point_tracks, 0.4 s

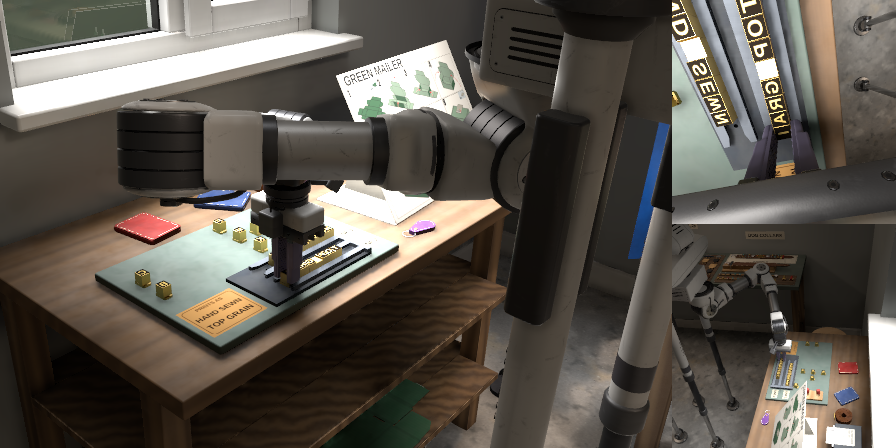R -76 74 1150, -3 90 43, 76 30 -58, 17. Base. Camera 618, 3 -90 -44
0: (286.1, 200.0, 1.098)
1: (277.4, 266.7, 1.161)
2: (294.6, 274.8, 1.140)
base: (0.000, 0.000, 0.000)

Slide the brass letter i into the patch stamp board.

0: (289.8, 198.5, 1.103)
1: (285.0, 266.7, 1.162)
2: (294.3, 271.1, 1.150)
